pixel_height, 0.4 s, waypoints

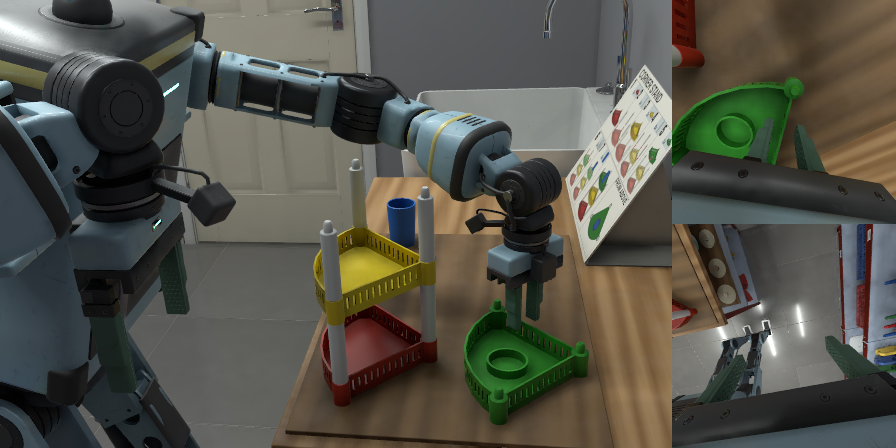R -185 349 570, 0 100 0, -18 0 -98, 110. L 237 622 1006, -1 100 0, 82 0 57, 30. Base. Camera 676, -3 41 91, 100 7 0

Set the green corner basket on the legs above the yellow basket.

R151335327500500500500 L522329030500500500500 B501500500
